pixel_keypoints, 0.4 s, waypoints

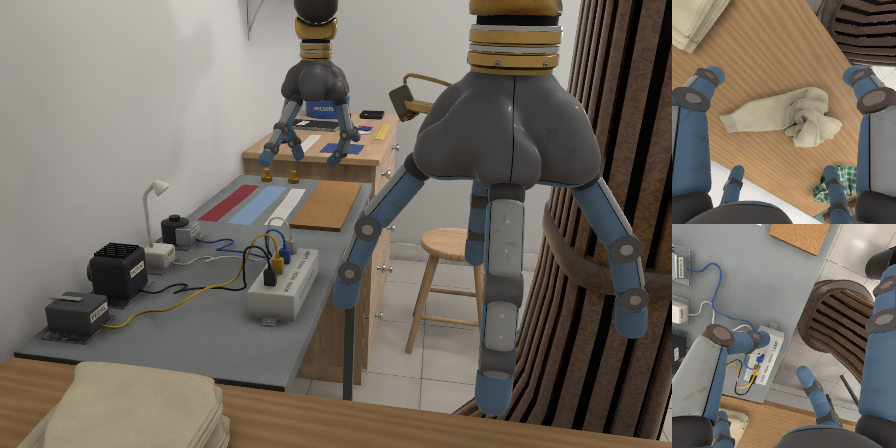R -40 -135 1099, -2 94 34, 82 21 -54, 59, tips 0 -39 179, 143 0 160, 0 39 179, -146 0 158. L 117 63 448, -1 94 35, 18 -34 92, 195, tips 0 110 179, 110 0 179, 0 -110 179, -110 0 179. Camera 484, 2 -94 -35

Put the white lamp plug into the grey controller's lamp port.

done
